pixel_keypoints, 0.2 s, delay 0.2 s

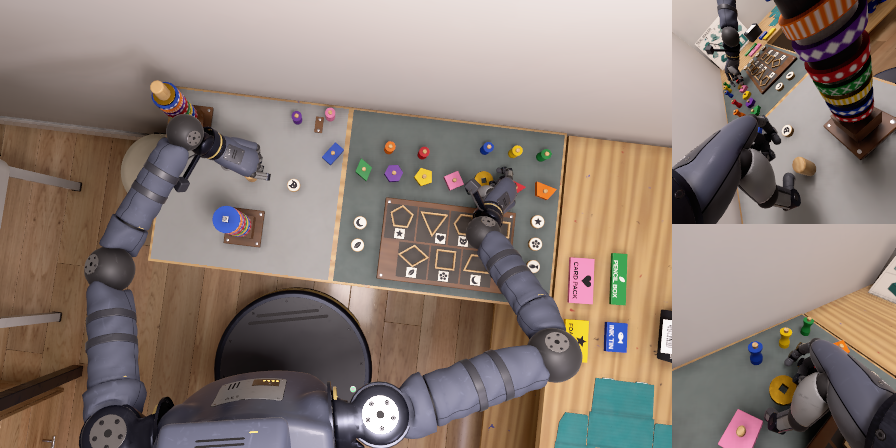R 362 -112 1447, -21 -38 90, 90 -44 3, 46, tips 15 5 121, 15 88 122, 7 44 74, -10 40 66, -21 39 59. L -207 -123 1379, 0 7 100, -95 -31 2, 29, tips 16 -17 107, 16 -77 107, 6 -44 74, -10 -40 66, -21 -39 60. Base. Camera 1458, 0 -7 -100

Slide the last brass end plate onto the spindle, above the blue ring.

R670455500636438500658422500t500501501i500500500m500500500r500500500l500500500 L402406500394412500427428500t500519516i503475517m499476541r500500500l500500500 B500500500
